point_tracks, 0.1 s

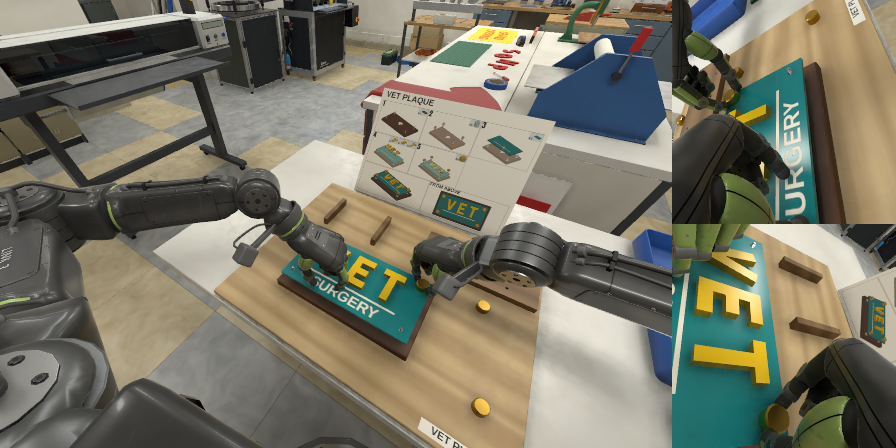R 173 115 537, 0 71 71, -45 -63 63, 10, tips 16 29 125, 16 64 126, 7 45 75, -10 41 67, -22 40 61. L -21 116 538, 0 71 71, -98 -15 16, 20, tips 15 -22 125, 15 -72 125, 6 -43 74, -10 -40 66, -21 -39 59. Base. Camera 531, 0 -72 -70
0: (439.6, 241.3, 0.453)
1: (428.2, 287.7, 0.528)
2: (418.2, 276.1, 0.547)
3: (0.016, 0.029, 0.125)
4: (0.016, 0.064, 0.126)
5: (0.007, 0.045, 0.075)
6: (-0.010, 0.041, 0.067)
7: (-0.022, 0.040, 0.061)
10: (322.1, 241.8, 0.453)
11: (314.5, 280.2, 0.541)
12: (334.4, 284.1, 0.535)
13: (0.015, -0.022, 0.125)
14: (0.015, -0.072, 0.125)
15: (0.006, -0.043, 0.074)
16: (-0.010, -0.040, 0.066)
17: (-0.021, -0.039, 0.059)
base: (0.000, 0.000, 0.000)

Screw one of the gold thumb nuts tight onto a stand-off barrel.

0: (439.3, 240.9, 0.453)
1: (429.0, 288.6, 0.526)
2: (417.1, 274.8, 0.549)
3: (0.017, 0.025, 0.125)
4: (0.015, 0.068, 0.126)
10: (321.0, 247.4, 0.464)
11: (313.9, 284.6, 0.551)
12: (332.0, 288.3, 0.545)
13: (0.015, -0.023, 0.125)
14: (0.015, -0.069, 0.125)
15: (0.006, -0.043, 0.075)
